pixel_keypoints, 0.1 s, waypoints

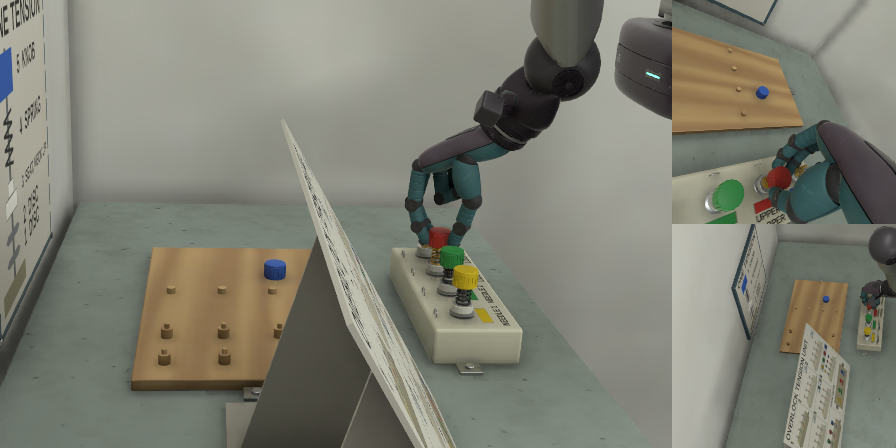R 119 12 1123, -5 95 30, -81 -22 54, 15, tips 14 31 124, 24 62 125, 7 61 125, -10 42 56, -22 42 51. Base. Camera 423, 5 -95 -30

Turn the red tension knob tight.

R612359499616517504589511496t500499500i500501500m500501500r500499500l500500500 B500500500
